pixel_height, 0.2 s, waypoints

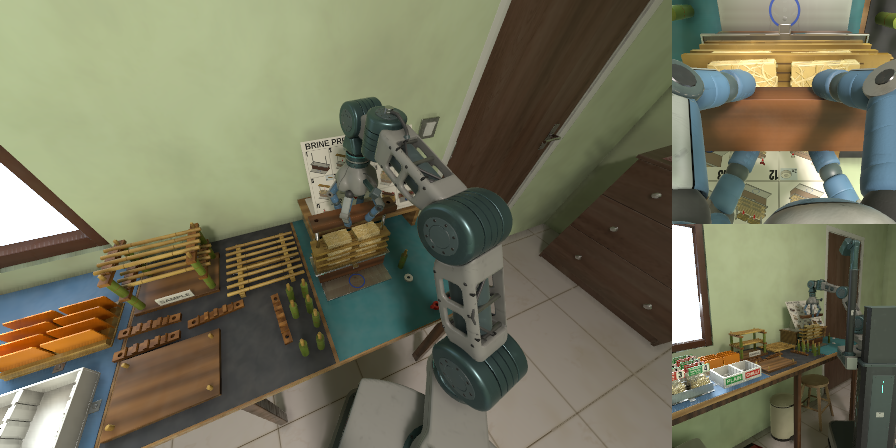R 52 432 481, 0 100 0, -91 0 41, 69, tips 0 -43 156, 43 0 157, 0 45 157, -45 0 157. Base. Head 25 45. Camera 707, 0 71 71, 100 0 0

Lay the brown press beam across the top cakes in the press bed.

R353212273500500500486t500523492i463500485m500462484r538500484 B500500500
